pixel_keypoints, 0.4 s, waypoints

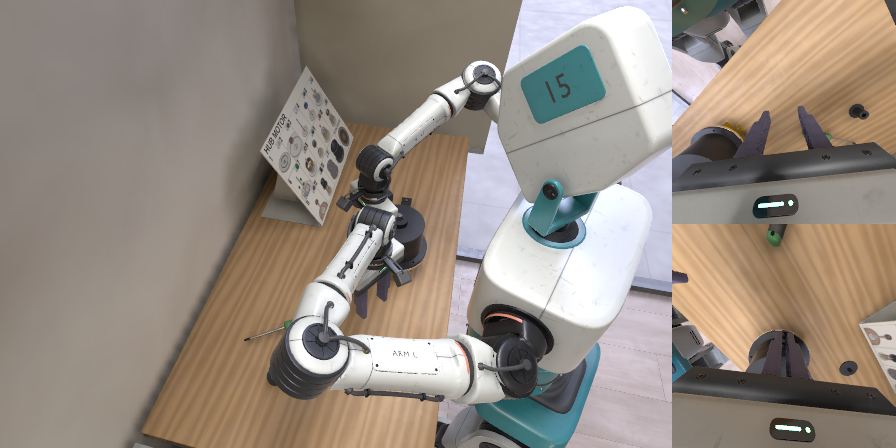R 88 44 1174, 3 66 75, -51 -64 58, 8. L 78 173 1030, 4 66 75, -74 53 -42, 52. Base. Camera 1052, -4 -66 -75

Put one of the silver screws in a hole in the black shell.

R537491527537542526533534522
